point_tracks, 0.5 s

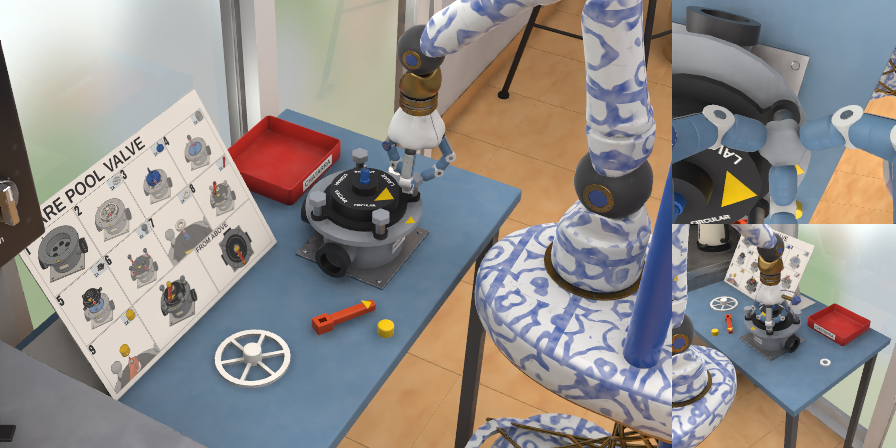R 130 -71 1742, 0 76 65, 68 47 -56, 23, tips 0 -20 132, 17 9 132, -17 9 132. Base. Camera 1195, 0 -76 -64
0: (416.4, 120.4, 1.665)
1: (403.6, 174.3, 1.754)
2: (422.3, 185.9, 1.730)
3: (0.000, -0.020, 0.132)
4: (0.017, 0.009, 0.132)
5: (-0.017, 0.009, 0.132)
base: (0.000, 0.000, 0.000)

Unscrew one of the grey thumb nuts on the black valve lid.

0: (416.4, 120.1, 1.664)
1: (403.4, 173.6, 1.754)
2: (422.5, 185.9, 1.729)
3: (0.000, -0.022, 0.132)
4: (0.019, 0.009, 0.132)
5: (-0.018, 0.009, 0.132)
